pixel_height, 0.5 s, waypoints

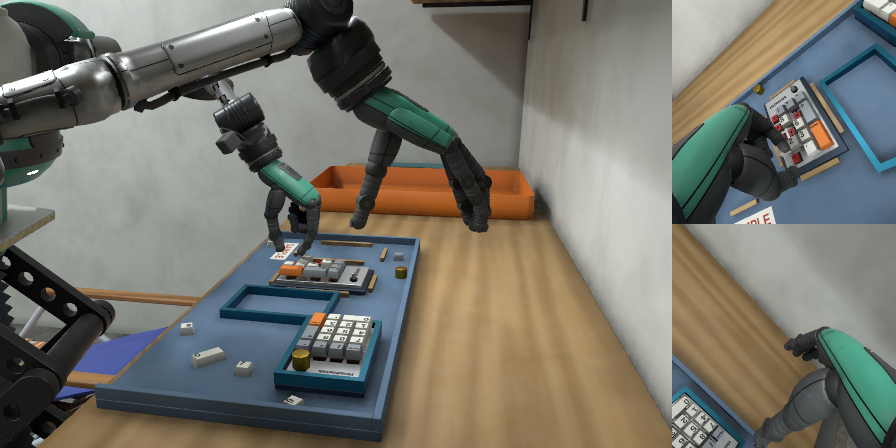R 82 152 579, 0 100 0, 100 0 5, 96, tips 15 -12 123, 21 106 124, 4 106 125, -13 107 122, -28 104 102. L -74 283 895, -11 99 2, -98 -11 16, 9, tips 16 -30 123, 16 -65 125, 6 -44 73, -10 -40 65, -22 -39 59. Base. Camera 347, 0 27 96, 100 1 0

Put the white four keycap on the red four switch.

R414215195500500500500t500500500 L272225056500470488505t500503501i499498501m499500501r500500501l500501501 B500500500
